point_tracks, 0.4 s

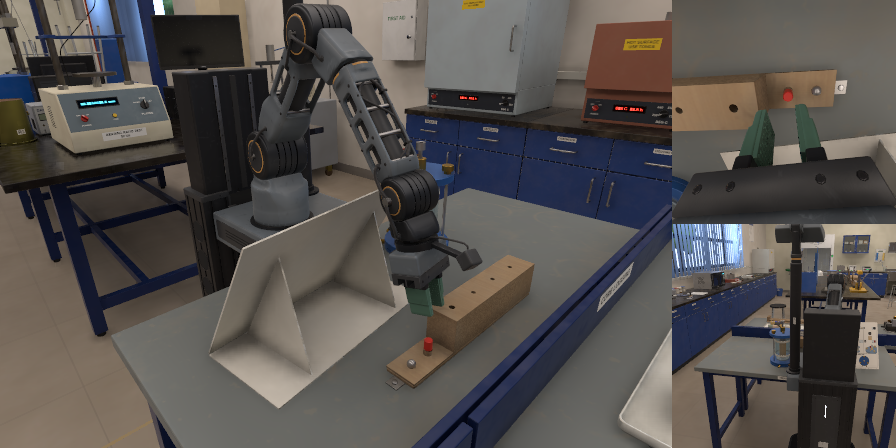R 153 133 705, 21 95 24, -66 32 -68, 27. Base. Camera 1334, -3 -92 -39
0: (414.6, 234.7, 0.676)
1: (432.9, 295.7, 0.720)
2: (418.8, 308.0, 0.689)
base: (0.000, 0.000, 0.000)

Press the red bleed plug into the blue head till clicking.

0: (412.6, 254.1, 0.686)
1: (430.7, 313.3, 0.730)
2: (416.4, 326.0, 0.699)
